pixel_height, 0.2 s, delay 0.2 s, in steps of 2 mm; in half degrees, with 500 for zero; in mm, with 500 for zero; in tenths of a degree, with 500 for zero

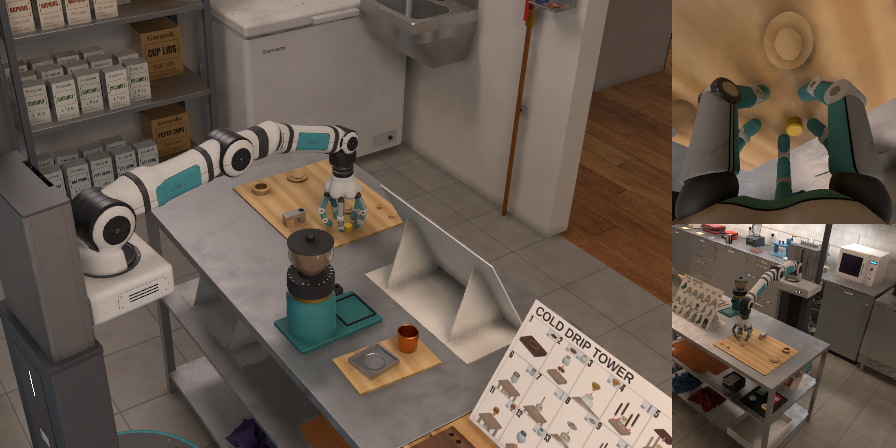R 35 1340 2102, 3 100 -6, 48 -6 -87, 64, tips 0 -40 147, 38 -13 147, 24 32 147, -24 32 147, -38 -12 147. Base. Camera 2146, 1 54 84, 100 -1 0

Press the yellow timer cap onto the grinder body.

R342219403500500500484t500509500i491503500m494493500r506493500l509503500 B500500500
